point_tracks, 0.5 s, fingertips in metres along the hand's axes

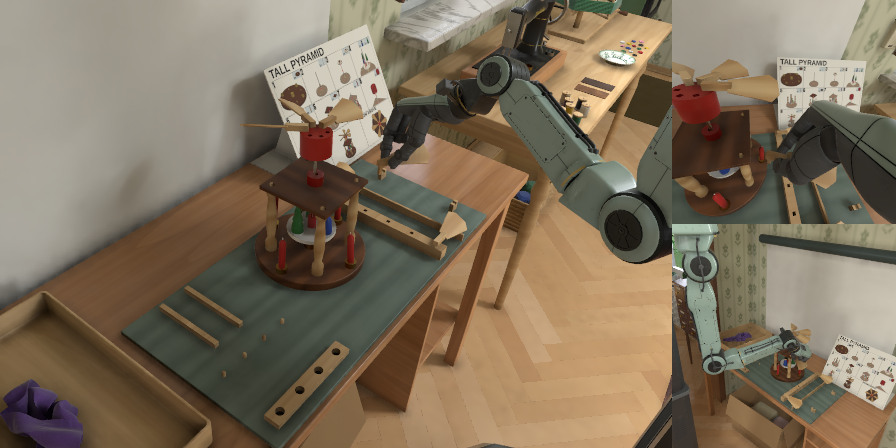R 108 -133 1146, -47 81 34, -44 -55 71, 0, tips 20 42 148, 22 68 150, 8 54 76, -13 51 68. Base. Camera 821, 8 -78 -62
0: (421.7, 101.5, 1.105)
1: (392.5, 158.0, 1.139)
2: (387.4, 153.2, 1.153)
3 thumb: (0.020, 0.042, 0.148)
4 index: (0.022, 0.068, 0.150)
5 middle: (0.008, 0.054, 0.076)
6 ring: (-0.013, 0.051, 0.068)
base: (0.000, 0.000, 0.000)

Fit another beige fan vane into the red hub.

0: (406.8, 60.1, 1.000)
1: (370.1, 118.9, 1.049)
2: (368.7, 114.0, 1.065)
3 thumb: (0.020, 0.050, 0.146)
4 index: (0.023, 0.059, 0.147)
6 ring: (-0.013, 0.051, 0.067)
